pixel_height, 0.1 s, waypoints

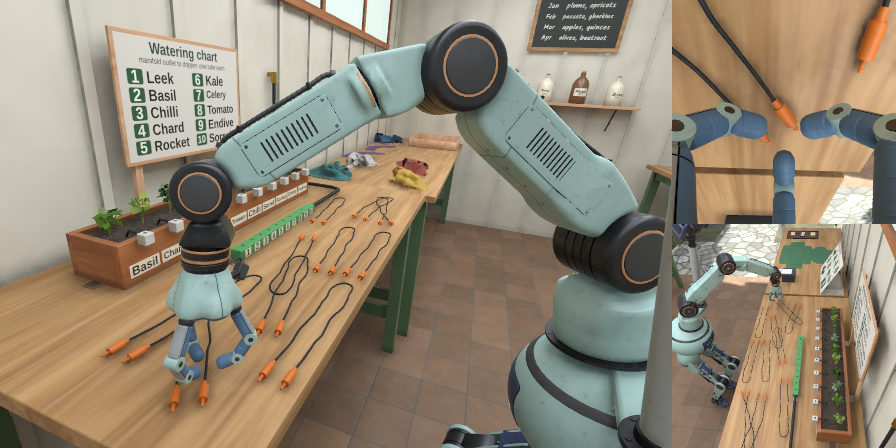R -163 378 409, -3 99 -14, 69 -9 -72, 29, tips 0 -23 133, 20 11 133, -20 11 133. Base. Camera 418, 2 35 94, 100 -6 0

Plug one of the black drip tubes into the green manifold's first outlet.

R203370036500500500501t500500500i500500500m500500500
